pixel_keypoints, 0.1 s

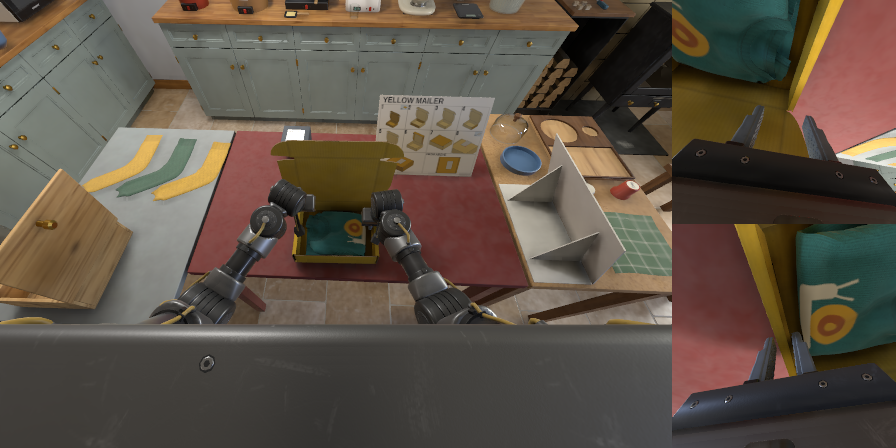R 138 8 876, 1 31 95, -100 -2 1, 24. L -115 -59 823, 2 3 100, -100 -2 2, 55. Base. Head 0 60. Camera 824, 0 -50 -87

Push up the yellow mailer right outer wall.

R544485495546501496531501496 L456468496452472497475474495 B500500500 E500500
